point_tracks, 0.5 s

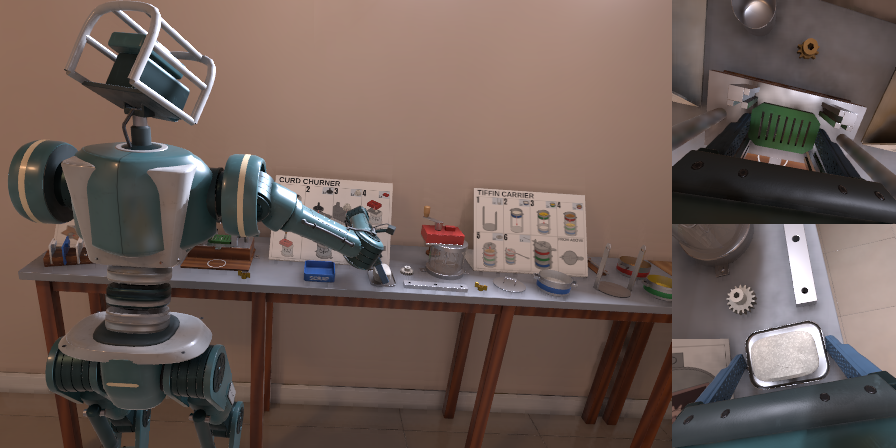R 151 156 1508, 40 85 34, 6 35 -94, 110. L -392 44 1569, -8 88 46, 100 6 6, 87. Base. Camera 690, 8 -93 -35
0: (367.1, 239.8, 1.467)
1: (377.8, 261.9, 1.569)
2: (384.0, 279.4, 1.447)
10: (219.5, 204.2, 1.514)
11: (236.5, 236.7, 1.572)
12: (204.9, 234.8, 1.566)
base: (0.000, 0.000, 0.000)

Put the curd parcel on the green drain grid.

0: (367.1, 239.8, 1.467)
1: (378.7, 264.1, 1.552)
2: (383.0, 276.8, 1.464)
10: (219.3, 204.7, 1.514)
11: (235.2, 237.0, 1.572)
12: (206.3, 235.4, 1.567)
